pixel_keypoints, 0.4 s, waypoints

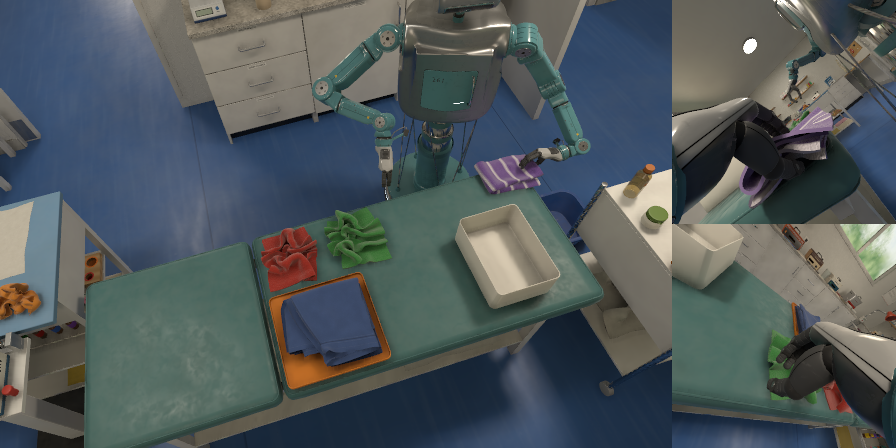R 197 -172 1772, 7 63 78, -8 78 -62, 27, tips 15 26 124, 21 68 125, 4 68 125. L 791 -240 1914, -66 57 49, 69 22 69, 43, tips 15 -16 125, 21 -73 125, 4 -76 125. Base. Camera 2253, -7 -54 -84

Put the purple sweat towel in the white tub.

R550398500t500500500i500500500 L713384499690415496685410501t500490499i500503500m500503500 B500500500
